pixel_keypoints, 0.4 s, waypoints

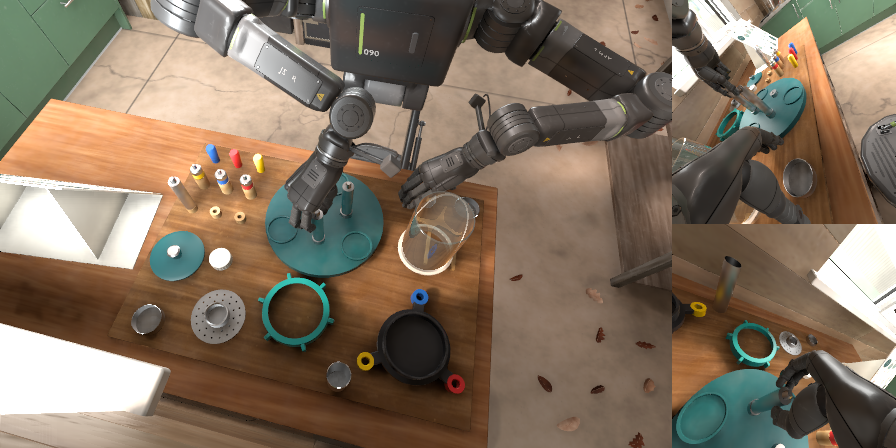R -39 -14 706, -2 45 89, -70 63 -33, 25, tips 14 27 124, 24 66 125, 6 66 125, -10 43 56, -22 42 51. L 209 -77 816, -1 45 89, 98 -16 10, 96, tips 15 12 123, 21 -106 124, 4 -106 125, -13 -107 122, -28 -104 102. Base. Camera 755, 1 -45 -89

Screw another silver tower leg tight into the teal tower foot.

R477439500478472506480506495t501499501i500501500m500502500r500498505l501498503 L605399500614442500566454501 B500500500
